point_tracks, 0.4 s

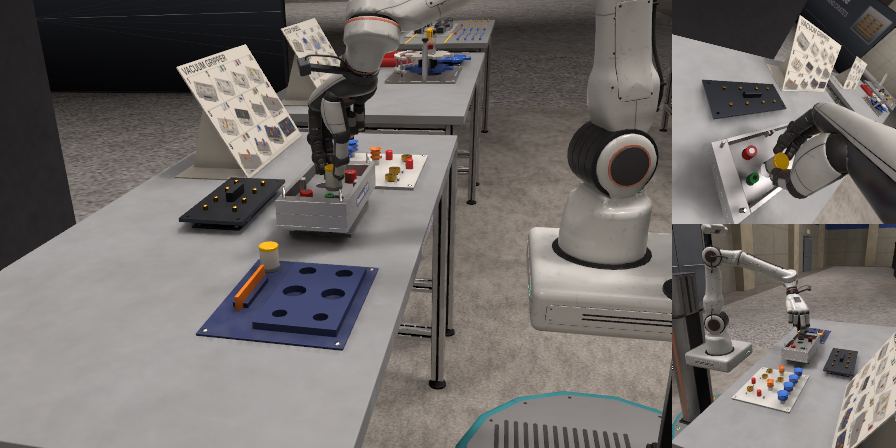R -5 -107 1233, 4 93 37, -40 -32 86, 23, tips 21 44 177, 34 87 178, 9 88 178, -15 61 80, -31 59 72. Base. Camera 468, -4 -93 -37
0: (329.4, 99.7, 1.189)
1: (336.8, 167.5, 1.215)
2: (327.7, 161.8, 1.251)
3: (0.021, 0.044, 0.177)
4: (0.034, 0.087, 0.178)
5: (0.009, 0.088, 0.178)
6: (-0.015, 0.061, 0.080)
7: (-0.031, 0.059, 0.072)
base: (0.000, 0.000, 0.000)

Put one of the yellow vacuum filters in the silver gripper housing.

0: (330.2, 111.6, 1.199)
1: (335.7, 177.7, 1.230)
2: (329.8, 173.9, 1.254)
3: (0.024, 0.062, 0.172)
4: (0.033, 0.077, 0.175)
5: (0.009, 0.080, 0.175)
6: (-0.015, 0.061, 0.079)
7: (-0.030, 0.059, 0.072)
